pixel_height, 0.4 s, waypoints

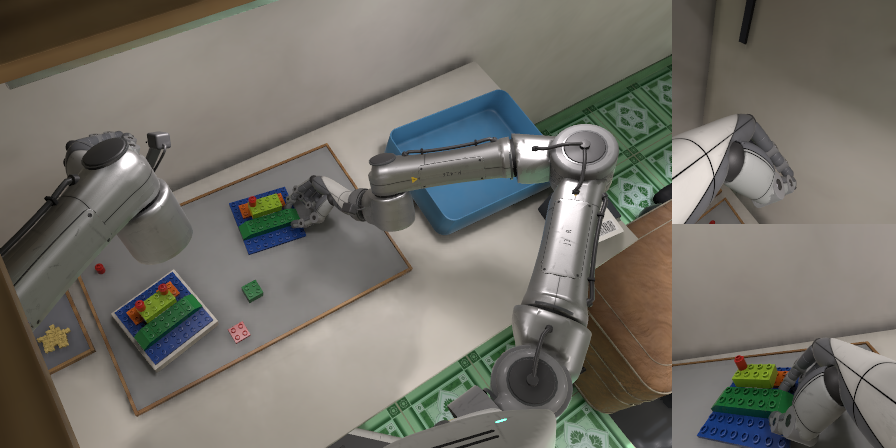R 29 1030 573, -68 69 -25, -33 1 94, 14, tips 15 29 133, 18 71 135, 7 48 68, -11 46 60. L -235 686 489, 8 57 82, 99 0 -10, 0, tips 17 -43 133, 19 -56 136, 7 -47 74, -11 -45 66. Camera 1065, 10 88 47, 99 -12 0

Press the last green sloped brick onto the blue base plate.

R293210043500500498503t500498500i500502500m500500500r500500500 L119138378499500500500t500498499i500504499m500500500r500501501
